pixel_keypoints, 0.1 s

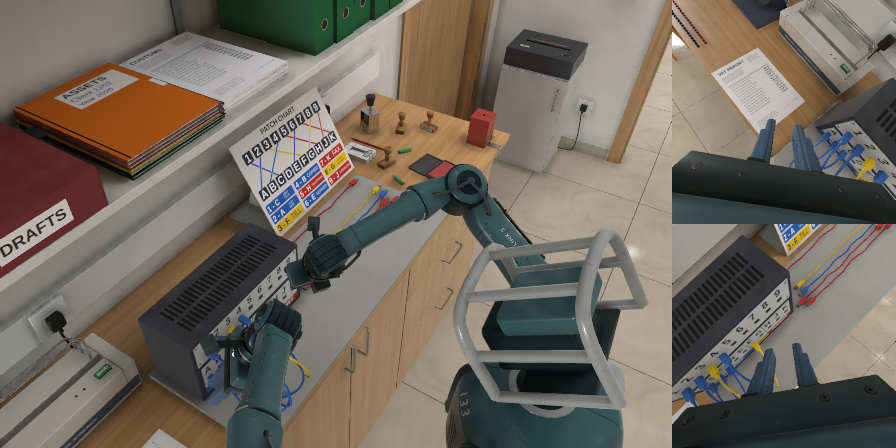R -63 119 1231, -22 30 93, 91 -27 30, 25. L -214 296 1020, -58 66 47, -13 -65 75, 25. Base. Camera 1150, 0 -75 -66

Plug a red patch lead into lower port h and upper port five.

R494545517479565521499561515 L416673514384720510386751511
